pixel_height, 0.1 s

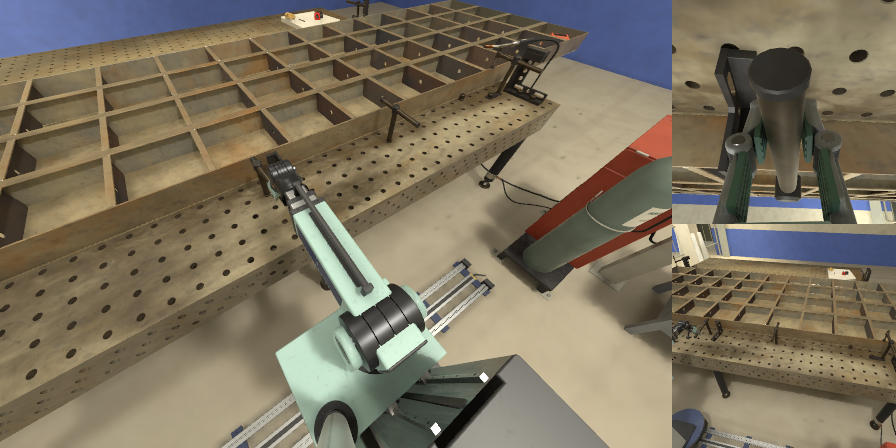R -227 666 621, -26 87 42, -80 5 -60, 24. Base. Camera 823, 0 81 58, 100 0 0

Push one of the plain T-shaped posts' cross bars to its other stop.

R279194158499500500537
